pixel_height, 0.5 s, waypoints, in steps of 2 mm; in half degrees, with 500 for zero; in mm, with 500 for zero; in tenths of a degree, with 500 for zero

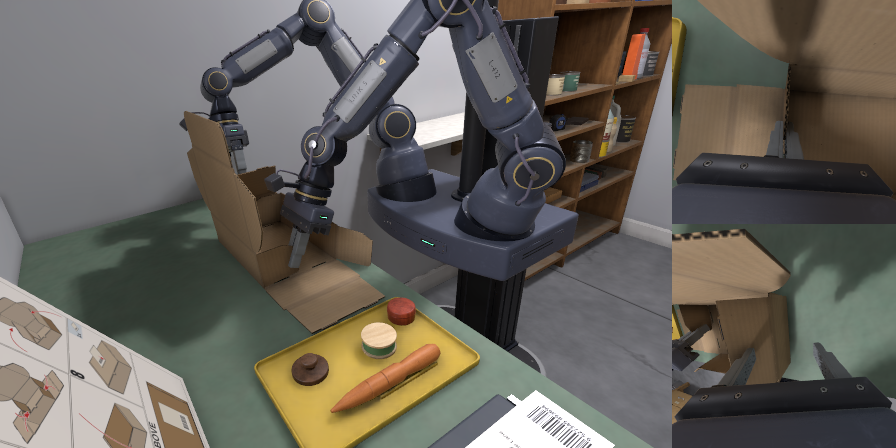R -258 298 901, 13 94 -33, -54 35 77, 83. L -108 387 656, -34 91 -23, -56 0 83, 2. Base. Camera 1205, -3 43 90, 100 6 0

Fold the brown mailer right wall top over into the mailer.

R244196437485497481479 L293260407501501499498 B500500499
